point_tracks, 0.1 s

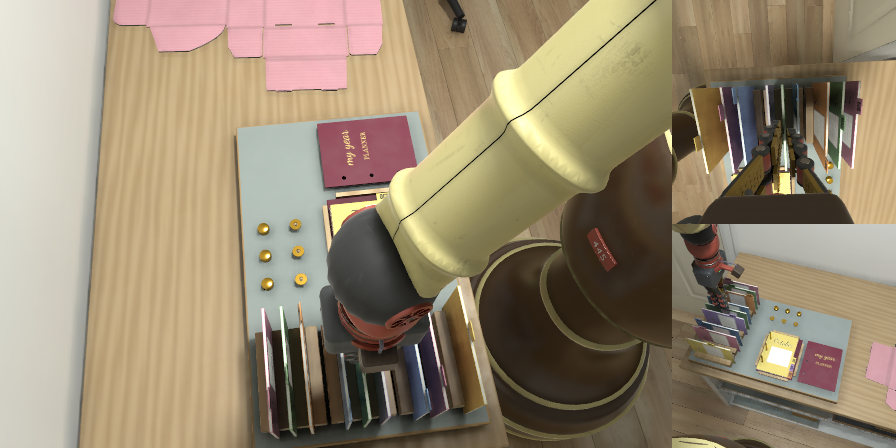R 32 148 629, -1 43 90, -99 10 -6, 8. Base. Camera 1555, 1 -42 -91
0: (369.2, 323.2, 0.520)
1: (374.2, 348.7, 0.630)
2: (350.3, 351.6, 0.628)
base: (0.000, 0.000, 0.000)

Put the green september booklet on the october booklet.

0: (368.2, 326.9, 0.536)
1: (373.6, 351.1, 0.645)
2: (349.4, 354.0, 0.643)
